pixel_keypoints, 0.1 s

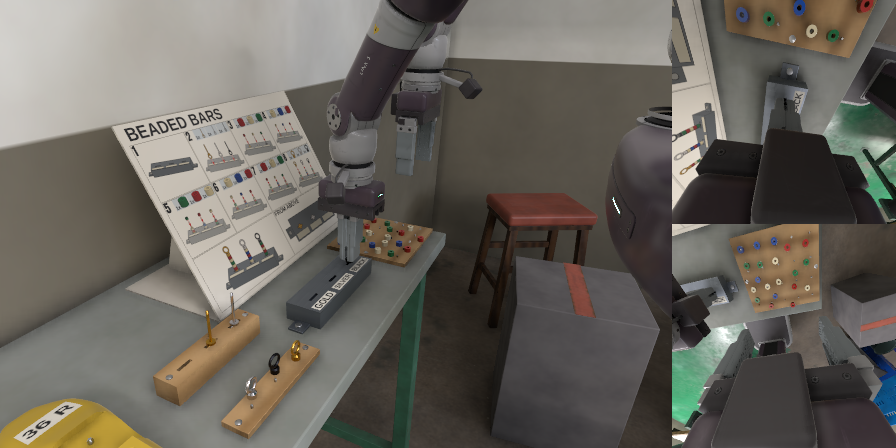R 140 -113 804, -1 91 40, 47 -35 81, 94. L 23 45 747, -1 91 41, 89 20 -42, 3. Base. Camera 389, 1 -92 -40

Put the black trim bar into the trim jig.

R583300500566416500587393500 L515441502518545504507541501 B500500500
